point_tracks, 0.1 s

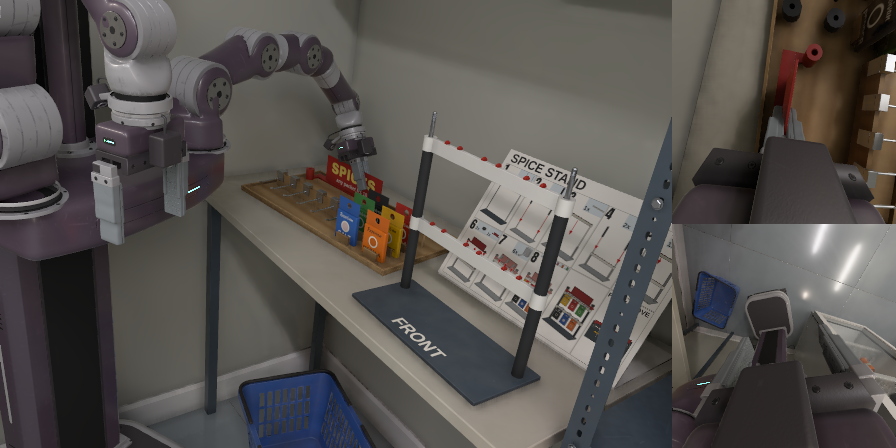R -233 -8 736, -9 91 41, -47 32 -82, 94. L 75 -102 1587, 22 97 2, -77 19 -61, 7. Base. Camera 601, 10 -91 -41
0: (140.6, 121.1, 0.686)
1: (176.6, 202.9, 0.783)
2: (108.1, 232.3, 0.689)
10: (353.3, 140.0, 1.585)
11: (359.6, 185.2, 1.579)
12: (367.2, 183.6, 1.596)
base: (0.000, 0.000, 0.000)

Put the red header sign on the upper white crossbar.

0: (140.6, 121.1, 0.687)
1: (176.6, 202.9, 0.783)
2: (108.2, 232.3, 0.689)
10: (353.5, 138.0, 1.583)
11: (360.8, 183.0, 1.579)
12: (366.4, 181.9, 1.591)
base: (0.000, 0.000, 0.001)
